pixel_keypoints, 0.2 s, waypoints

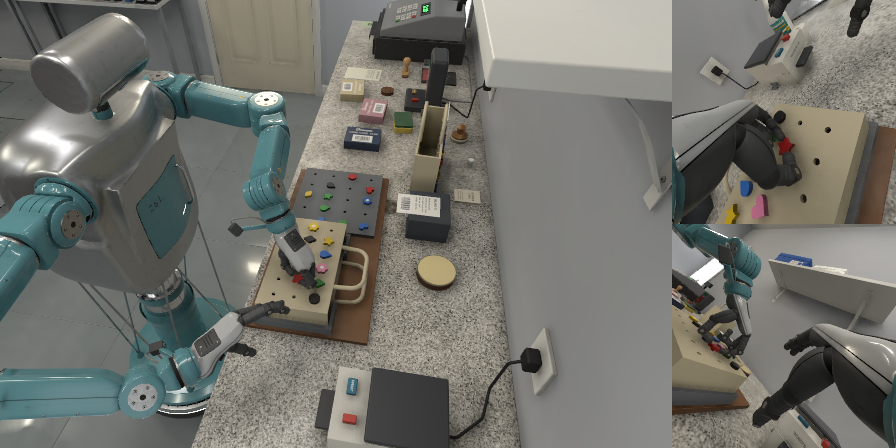R -132 198 790, 66 14 74, 52 -80 -30, 96, tips 15 -12 123, 21 106 124, 4 106 125. L -84 126 955, -3 68 74, -74 -51 44, 13, tips 17 -27 106, 18 -64 108, 6 -45 66. Base. Camera 859, 0 -70 -72

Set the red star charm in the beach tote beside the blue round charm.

L460533503458579501466588504t500498499i500504498m500500500 B500500500
